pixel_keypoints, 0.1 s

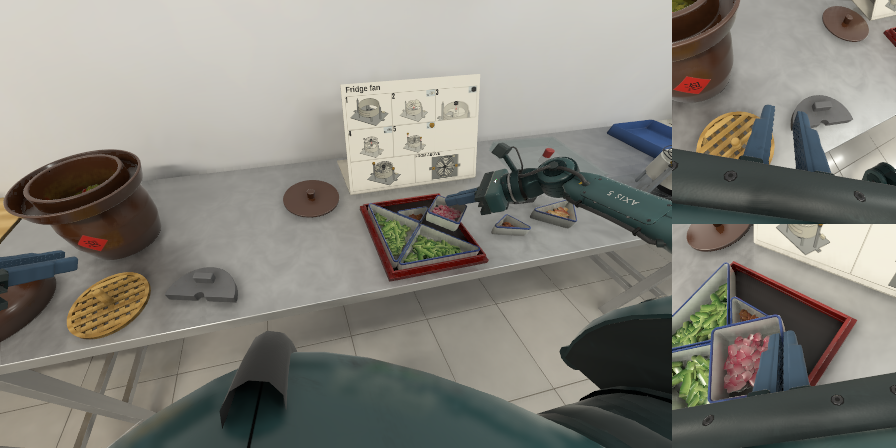R 291 -60 653, -65 14 75, 54 -60 58, 3. L -415 57 390, 30 -10 95, 92 28 -26, 21. Base. Camera 510, 0 -69 -72

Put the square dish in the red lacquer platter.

R667447504613465506614461499 L109594500 B500500500
